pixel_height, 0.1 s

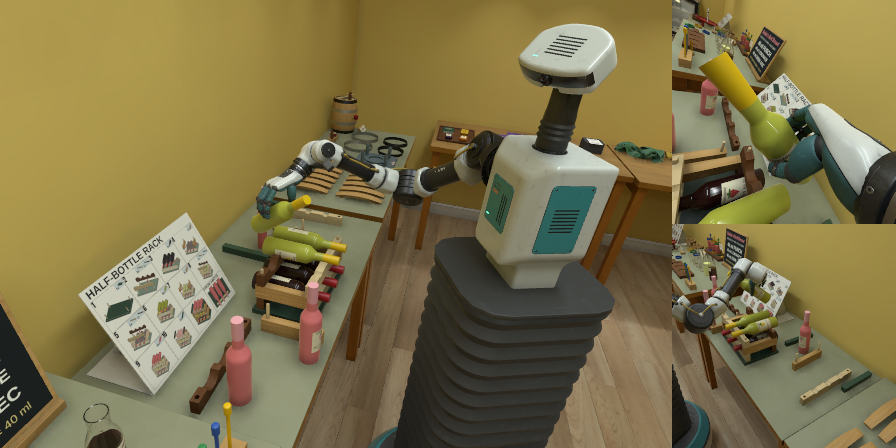R -129 605 1126, -13 93 -35, -77 -32 -55, 51, tips 15 13 125, 21 78 125, 4 80 126, -13 78 122, -28 75 109. Base. Camera 902, 4 48 87, 100 -7 0

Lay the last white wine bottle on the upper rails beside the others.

R276216291505496503485t502537491i500482497m500489498r500496499l500500500 B500500500
